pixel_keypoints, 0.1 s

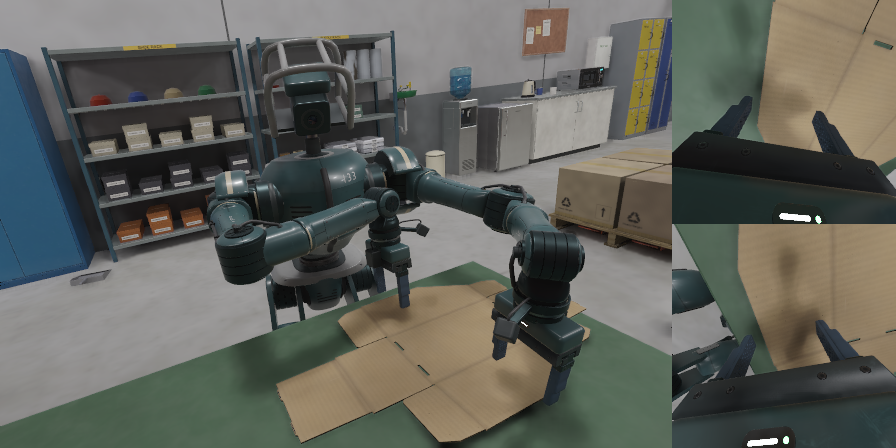R 125 155 822, 15 96 24, 40 17 -90, 85. L 289 228 571, 6 90 43, -41 -37 83, 85. Base. Camera 475, -10 -94 -34

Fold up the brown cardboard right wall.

R549531502543595502568620502 L698633507658691506715764507 B500500500
